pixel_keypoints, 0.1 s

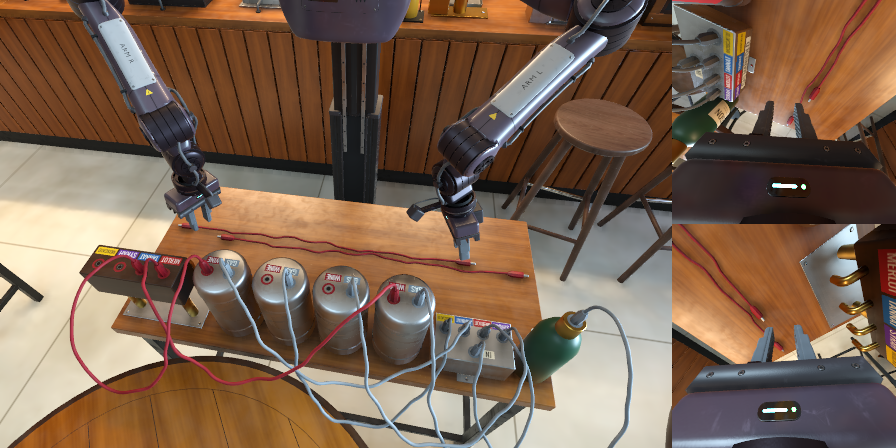R -327 -8 918, -11 62 78, -63 56 -54, 28. L 276 54 839, 27 71 65, -7 -66 75, 28. Base. Camera 859, -3 -63 -78

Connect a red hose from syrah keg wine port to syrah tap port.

R367445525377483526363501524 L635482522640526518646550520 B500500500
